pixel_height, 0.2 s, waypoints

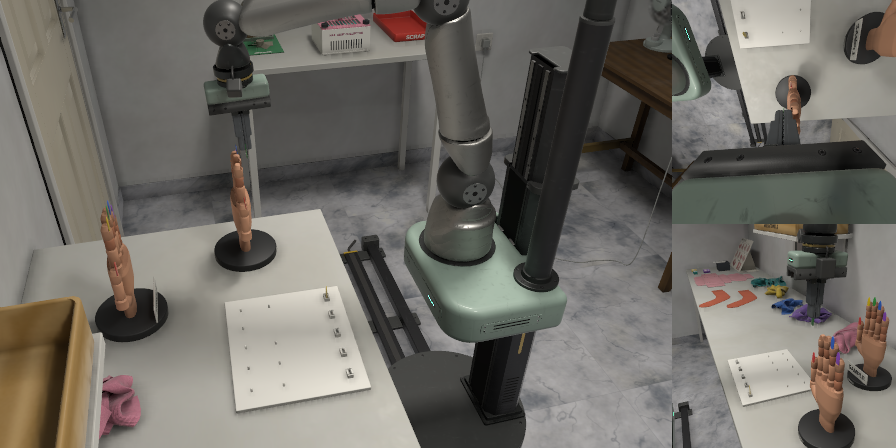R -174 545 1043, 5 100 0, -97 5 -24, 1. Camera 841, 0 58 82, 100 0 0

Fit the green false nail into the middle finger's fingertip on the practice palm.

R236133300500499500499
